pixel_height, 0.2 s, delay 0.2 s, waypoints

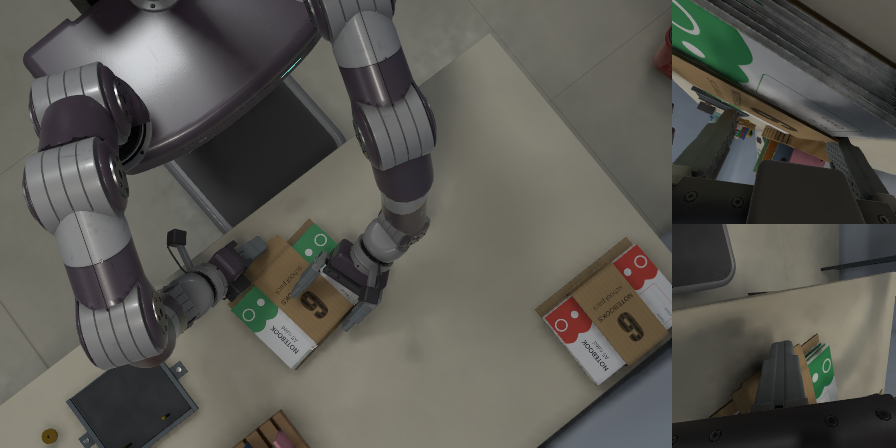R -132 1326 107, 50 71 49, 52 -70 49, 0. L -17 1320 7, -55 60 -58, 81 24 -53, 94. Base. Camera 1362, 0 99 11, 100 0 0

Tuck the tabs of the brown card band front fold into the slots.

R258246022499500500501 L323305043501499501500 B500500500
